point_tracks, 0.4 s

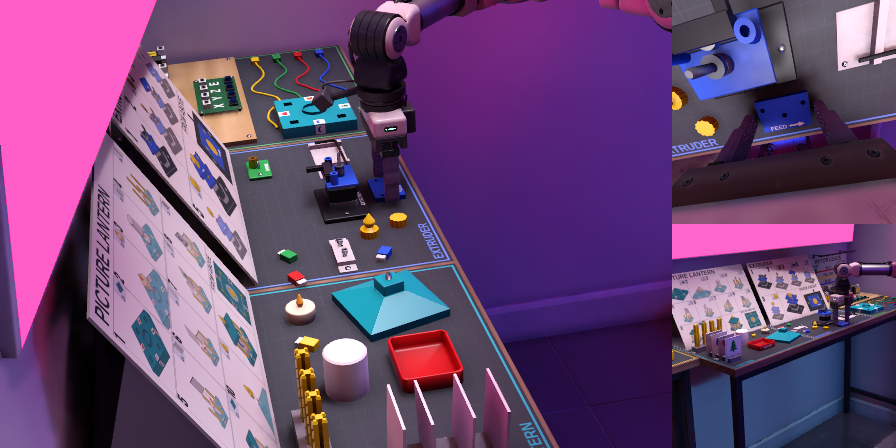R 74 -65 1653, 7 88 48, -17 -46 87, 74. Camera 763, -7 -87 -48
0: (381.1, 103.9, 1.595)
1: (391.8, 193.2, 1.612)
2: (378.6, 165.9, 1.694)

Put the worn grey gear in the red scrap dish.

0: (381.0, 100.8, 1.594)
1: (391.7, 190.2, 1.610)
2: (378.5, 163.1, 1.692)
